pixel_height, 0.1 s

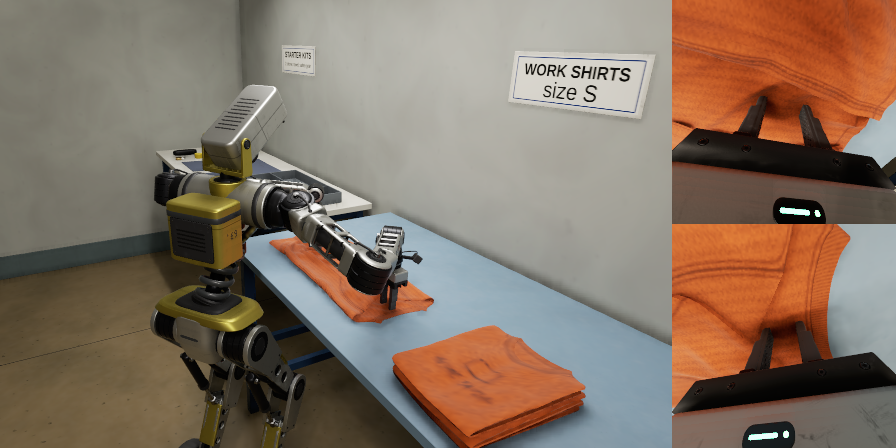R 169 709 1282, 0 100 1, 51 1 -86, 33. L -63 709 1702, 0 100 0, -51 0 86, 46. Base. Camera 724, 1 34 94, 100 -2 0

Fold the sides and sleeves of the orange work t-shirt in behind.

R385304012499500500502 L312247011500500501500 B500500500
